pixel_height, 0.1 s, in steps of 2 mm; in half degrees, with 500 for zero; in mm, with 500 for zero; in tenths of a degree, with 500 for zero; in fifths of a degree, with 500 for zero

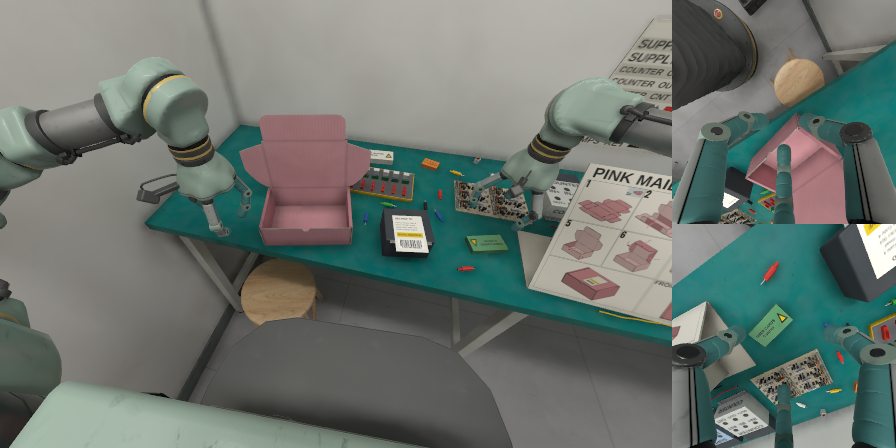R 382 426 414, -3 100 5, -29 -6 96, 97, tips 0 -56 147, 49 28 146, -49 28 146. L -221 386 343, 0 100 0, -94 0 34, 41, tips 0 29 146, 25 -14 146, -24 -14 146. Base. Head 9 49. Camera 1375, 0 76 65, 100 0 0

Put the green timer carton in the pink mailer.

R505214457497525501499t500500500i500500500m500500500 L226218494500500500501t500500500i500500500m500500500 B500500500
